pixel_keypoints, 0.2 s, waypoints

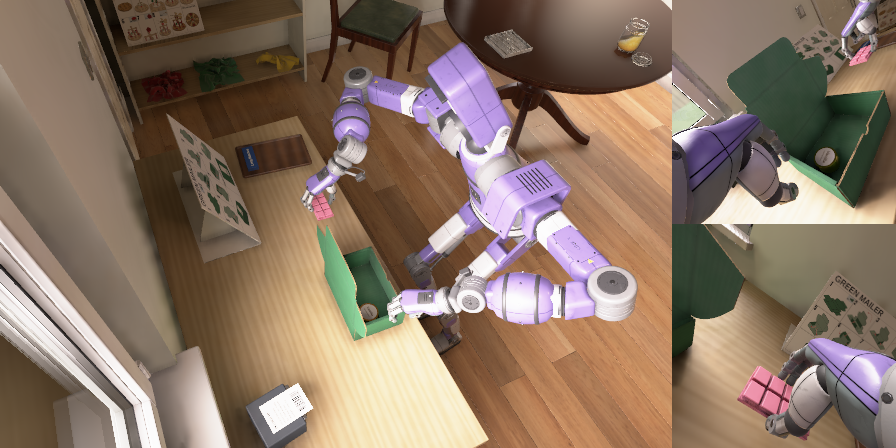R -51 -64 1619, -3 60 80, -94 27 -23, 49, tips 15 13 124, 24 78 125, 7 78 125, -10 43 56. L 183 237 1357, -23 56 80, 96 25 10, 31, tips 15 -24 124, 21 -70 125, 4 -70 125, -13 -71 122. Base. Camera 1377, 3 -60 -80

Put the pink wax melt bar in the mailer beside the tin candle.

R491448478499481478483489480t501513498i499494499m500494498r500500500 L583600500575633500559628500t501500500i500500500m500500500
